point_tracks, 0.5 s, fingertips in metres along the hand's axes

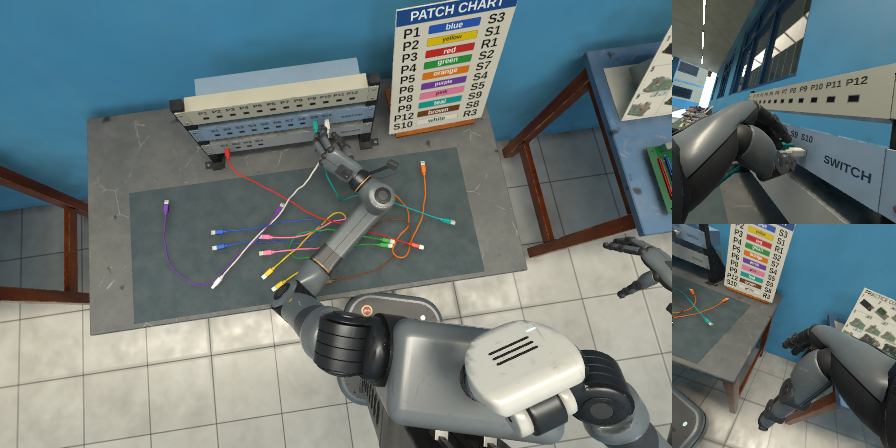R 681 109 968, -30 24 92, -6 -97 23, 96, tips 17 -13 122, 29 106 123, 6 107 125, -18 107 121. L -18 -239 1073, -29 -81 51, 80 8 59, 20, tips 16 -29 123, 25 -65 124, 6 -65 125, -13 -40 67. Base. Camera 1196, 0 -21 -98
0: (669.9, 260.6, 0.857)
1: (622.1, 292.4, 0.955)
2: (611.5, 244.5, 0.982)
3 thumb: (0.017, -0.013, 0.122)
4 index: (0.029, 0.106, 0.123)
5 middle: (0.006, 0.107, 0.125)
6 ring: (-0.018, 0.107, 0.121)
10: (341.7, 166.8, 1.012)
11: (334.2, 135.4, 1.085)
12: (322.1, 132.3, 1.062)
13 thumb: (0.016, -0.029, 0.123)
14 index: (0.025, -0.065, 0.124)
15 middle: (0.006, -0.065, 0.125)
16 ring: (-0.013, -0.040, 0.067)
base: (0.000, 0.000, 0.000)

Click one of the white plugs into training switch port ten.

0: (669.8, 260.6, 0.857)
1: (622.1, 292.4, 0.955)
2: (611.5, 244.5, 0.982)
4 index: (0.029, 0.106, 0.124)
10: (341.5, 168.2, 1.011)
11: (332.9, 136.6, 1.082)
12: (323.1, 134.1, 1.064)
13 thumb: (0.016, -0.033, 0.123)
14 index: (0.025, -0.061, 0.124)
15 middle: (0.006, -0.060, 0.125)
